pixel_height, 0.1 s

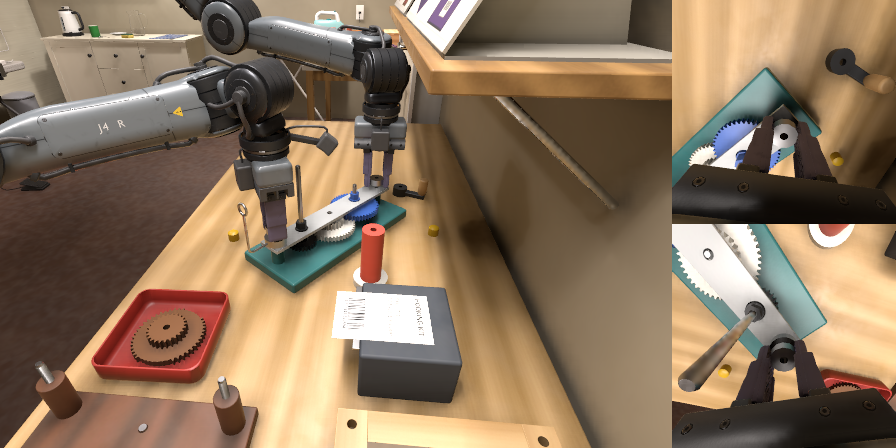R -97 319 487, 0 100 0, 37 0 -93, 27. L 83 332 682, 0 100 0, 100 0 -7, 27. Base. Camera 409, 0 54 84, 100 0 0

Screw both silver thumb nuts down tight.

R274226090500498500515 L376178078500498500515 B500500500
